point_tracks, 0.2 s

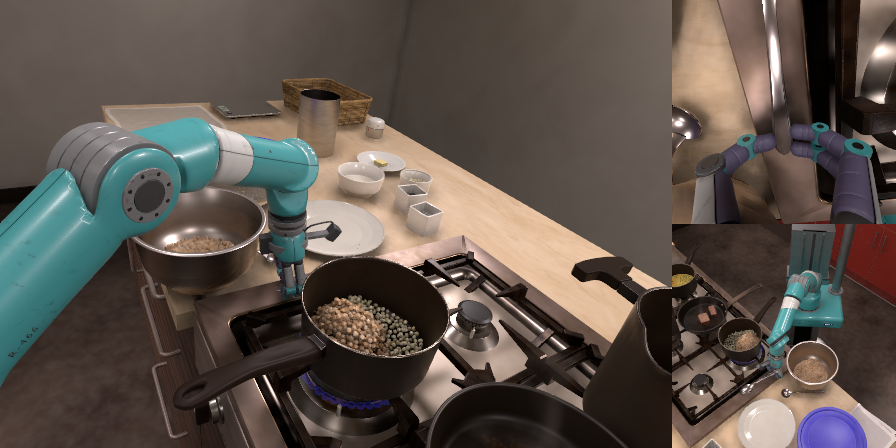R -83 110 740, -6 84 54, 39 52 -76, 12, tips 0 -14 108, 10 12 109, -10 12 108. Camera 1402, 12 -85 -51
0: (286.4, 228.7, 0.676)
1: (283.6, 281.3, 0.752)
2: (289.3, 293.1, 0.728)
3: (0.000, -0.014, 0.108)
4: (0.010, 0.012, 0.109)
5: (-0.010, 0.012, 0.108)

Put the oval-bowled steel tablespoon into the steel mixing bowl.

0: (286.6, 225.5, 0.673)
1: (284.9, 280.8, 0.745)
2: (288.5, 288.1, 0.730)
3: (0.000, -0.012, 0.107)
4: (0.010, 0.010, 0.108)
5: (-0.010, 0.011, 0.108)
